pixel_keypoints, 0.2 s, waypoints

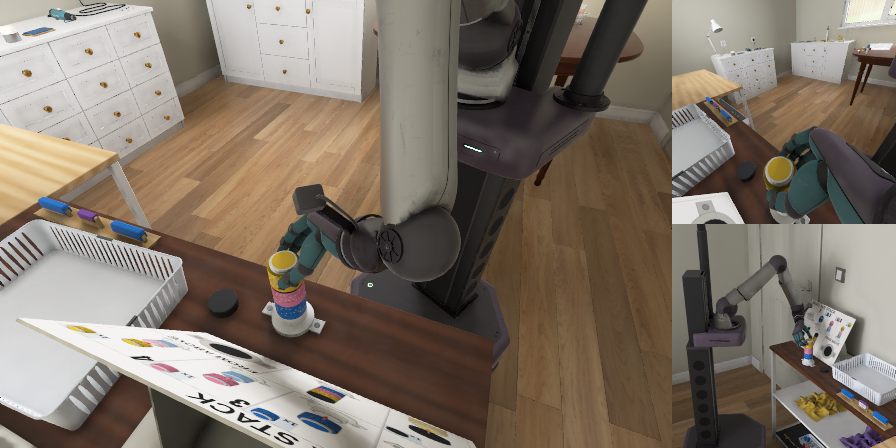R -72 59 515, -63 61 48, -7 -67 74, 44, tips 16 16 124, 21 75 125, 4 75 125, -12 68 121, -28 90 109. Base. Camera 525, -1 -74 -67

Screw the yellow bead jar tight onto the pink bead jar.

R500511447443581512458545487t502517497i499490498m500495499r500500500l500500500 B500500500
